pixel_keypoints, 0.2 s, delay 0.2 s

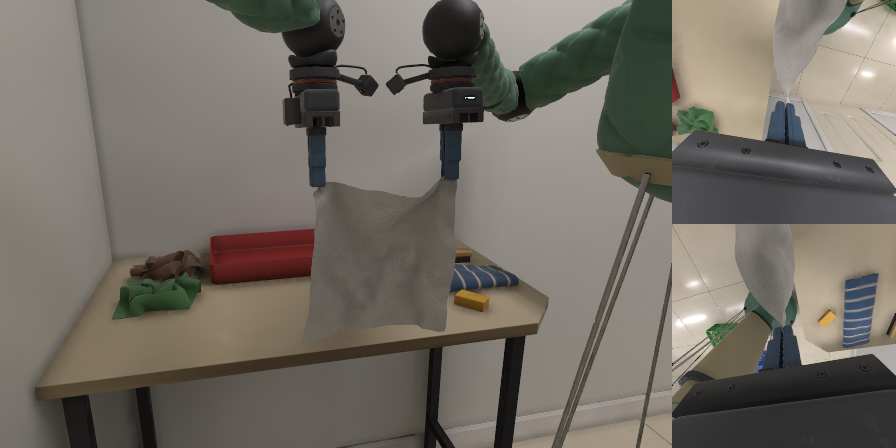R 176 -81 727, 2 98 19, -21 -18 96, 2. L -27 -66 684, 2 98 19, 22 18 -96, 2. Base. Camera 417, 0 -96 -28

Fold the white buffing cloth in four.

R614301500614421503610420497 L478304500482432503479430497
